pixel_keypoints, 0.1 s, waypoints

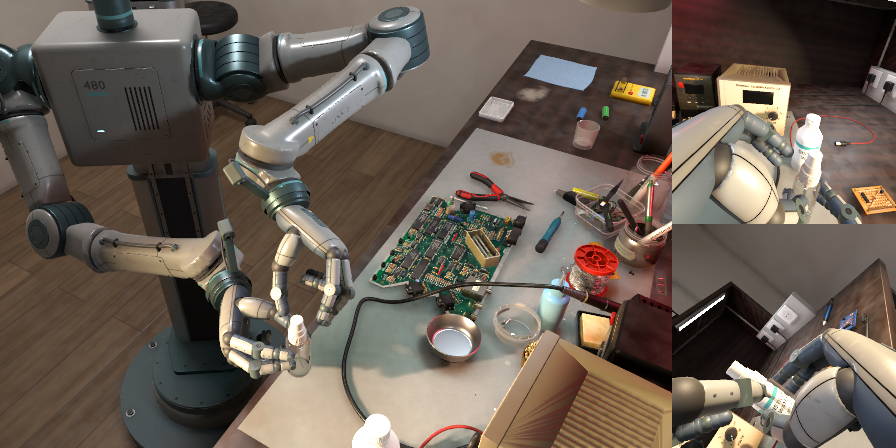R -55 155 721, 91 25 -32, -41 59 -70, 24, tips 17 28 122, 24 67 123, 6 67 122, -8 29 64, -17 31 57. L -39 108 714, -19 98 -9, -93 -15 35, 40, tips 15 -20 122, 24 -75 123, 7 -75 123, -9 -32 79, -18 -32 70. Camera 694, 0 -76 -65

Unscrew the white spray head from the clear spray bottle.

R372648489460670493452696506t502529488i498483495m499486494r500500498l501500501 L505490509457615508495635506t500500500i500499500m500500500r500501498l500500501
